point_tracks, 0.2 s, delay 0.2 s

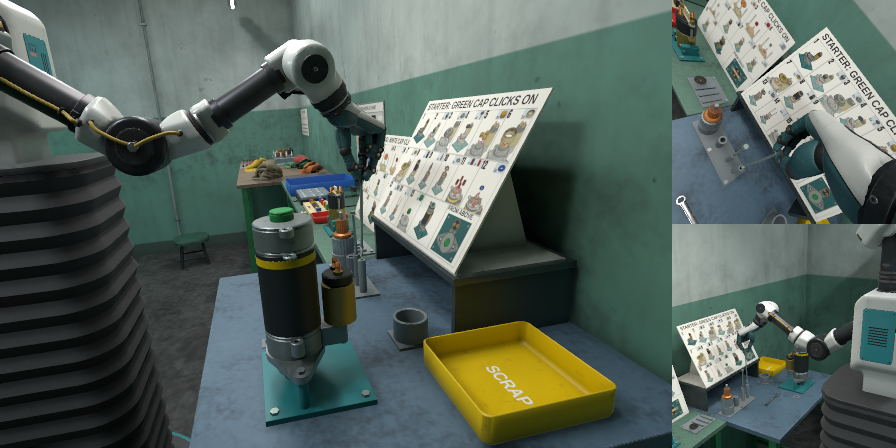R 47 -97 792, 12 96 26, 75 -26 61, 0, tips 14 38 124, 24 53 125, 6 53 125, -11 43 56, -22 41 51. Base. Camera 361, -7 -96 -25
0: (352.9, 107.9, 0.761)
1: (355.8, 173.5, 0.786)
2: (363.2, 171.6, 0.798)
3: (0.014, 0.038, 0.124)
4: (0.024, 0.053, 0.125)
5: (0.006, 0.053, 0.125)
6: (-0.011, 0.043, 0.056)
7: (-0.022, 0.041, 0.051)
base: (0.000, 0.000, 0.000)

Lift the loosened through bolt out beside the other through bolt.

0: (346.1, 111.1, 0.764)
1: (351.5, 176.2, 0.788)
2: (359.0, 174.1, 0.800)
3: (0.014, 0.044, 0.122)
4: (0.023, 0.048, 0.124)
5: (0.006, 0.049, 0.124)
7: (-0.021, 0.041, 0.051)
